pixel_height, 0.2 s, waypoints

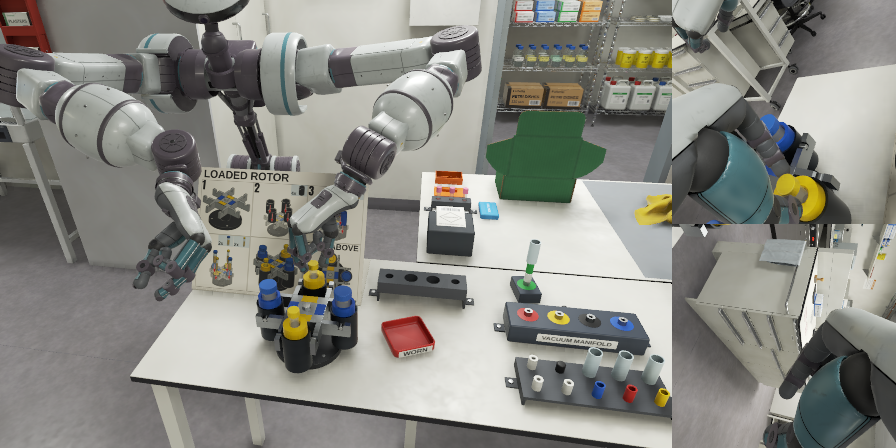R -313 453 610, -48 53 -70, 83 1 -56, 16, tips 22 33 153, 23 84 155, 9 54 93. L -61 540 789, -3 100 -4, 85 4 52, 11, tips 21 -37 153, 23 -80 155, 9 -56 78. Base. Camera 698, -1 50 87, 100 3 0

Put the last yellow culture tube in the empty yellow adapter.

R152283244500500500499t500499500i500499500m500501500 L313261158500500500502t500502500i500500500m500501506 B500500500
